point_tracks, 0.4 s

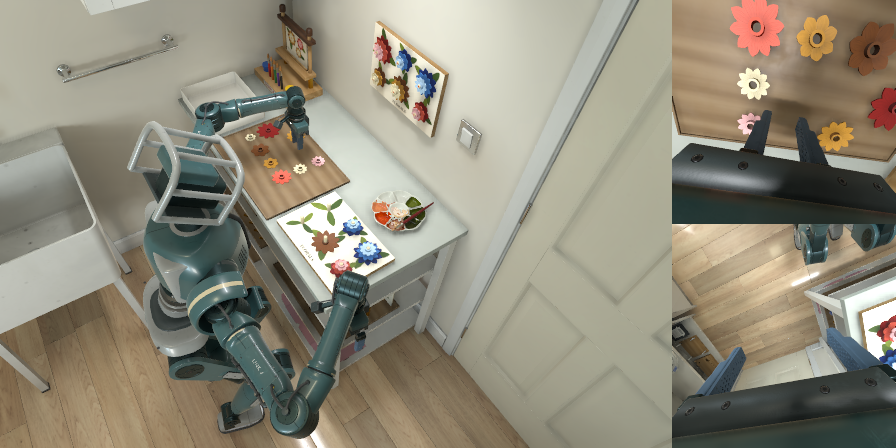R 34 271 1258, -2 62 79, -40 -73 56, 110. L -147 -311 1830, -3 63 78, -49 -69 54, 34. Base. Camera 1335, 2 -62 -78
0: (350.1, 303.8, 1.163)
1: (358.3, 347.4, 1.222)
2: (337.9, 305.5, 1.294)
10: (295.3, 116.9, 1.737)
11: (293.5, 137.8, 1.845)
12: (299.7, 146.2, 1.816)
base: (0.000, 0.000, 0.000)

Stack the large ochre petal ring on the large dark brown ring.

0: (350.0, 303.7, 1.163)
1: (358.3, 347.4, 1.221)
2: (337.8, 305.5, 1.294)
10: (290.0, 101.6, 1.796)
11: (288.5, 122.6, 1.904)
12: (294.5, 130.5, 1.875)
